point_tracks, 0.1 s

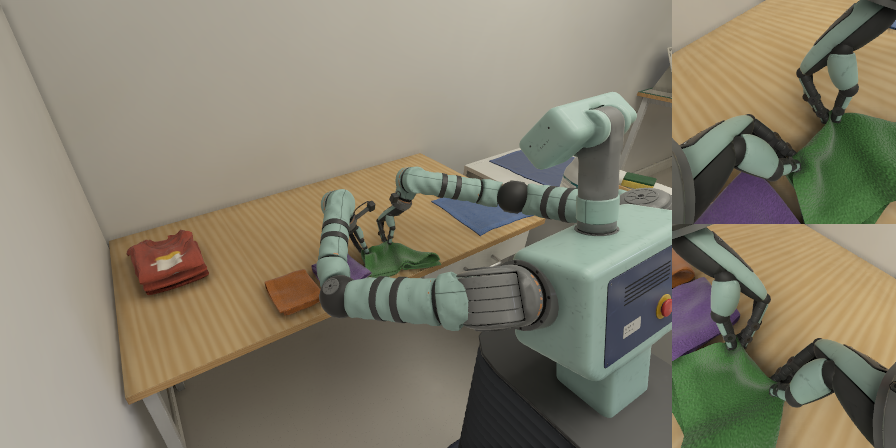R 157 53 1203, 4 100 -1, -62 3 79, 1, tips 12 31 104, 19 42 105, 4 47 103. L 86 78 1172, 50 84 20, 19 11 -98, 0, tips 15 -30 105, 18 -43 106, 4 -42 103. Base. Camera 1523, -4 -84 -55
0: (384.3, 201.1, 1.204)
1: (388.6, 240.1, 1.195)
2: (383.6, 240.1, 1.211)
3: (0.012, 0.031, 0.104)
4: (0.019, 0.042, 0.105)
5: (0.004, 0.047, 0.103)
10: (343.7, 215.2, 1.148)
11: (364.7, 249.7, 1.162)
12: (362.9, 248.5, 1.182)
13: (0.015, -0.030, 0.105)
14: (0.018, -0.043, 0.106)
15: (0.004, -0.042, 0.103)
base: (0.000, 0.000, 0.000)

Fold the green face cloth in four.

0: (381.8, 199.6, 1.214)
1: (385.8, 238.3, 1.206)
2: (381.1, 238.3, 1.222)
3: (0.018, 0.063, 0.087)
4: (0.014, 0.017, 0.091)
5: (0.004, 0.042, 0.100)
10: (341.7, 213.3, 1.158)
11: (362.3, 247.6, 1.173)
12: (360.6, 246.4, 1.192)
13: (0.018, -0.065, 0.085)
14: (0.015, -0.019, 0.092)
15: (0.005, -0.035, 0.099)
